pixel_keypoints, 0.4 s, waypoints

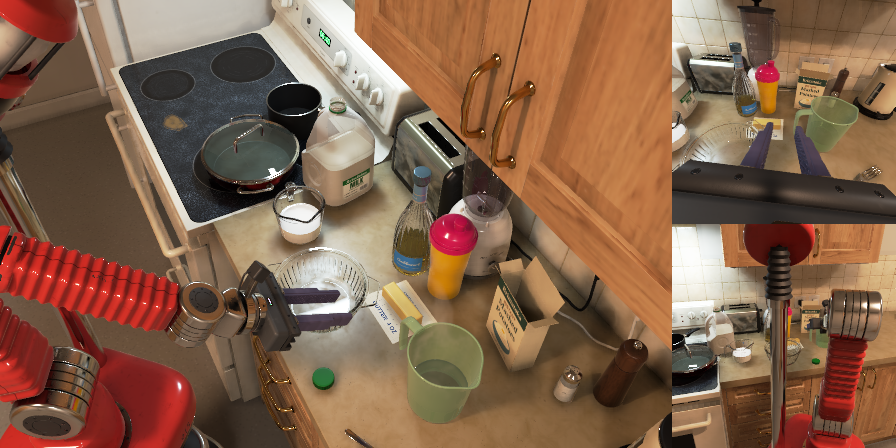R 3 147 1145, 79 4 61, 41 71 -58, 40. Camera 1137, 0 -68 -73

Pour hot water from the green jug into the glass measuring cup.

R486668505522644518541679519
